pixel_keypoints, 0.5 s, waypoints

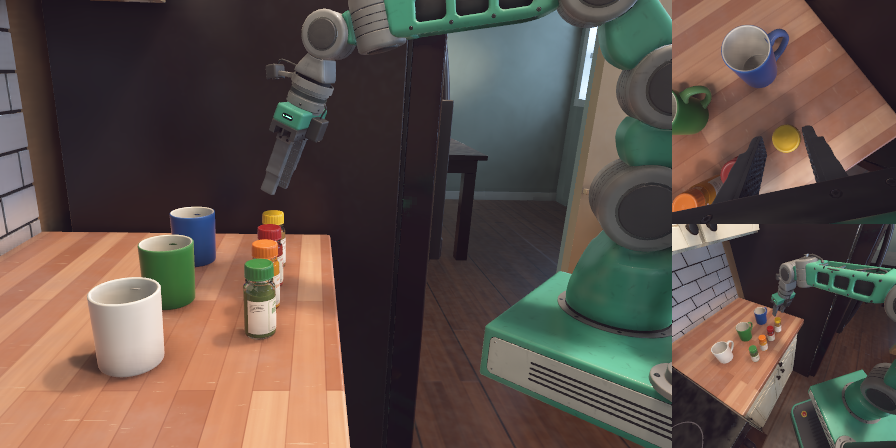R -105 -72 873, -37 85 38, 33 -27 91, 43. Camera 1257, 3 -96 -29

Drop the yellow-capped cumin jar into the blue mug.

R464348503430449492450436512
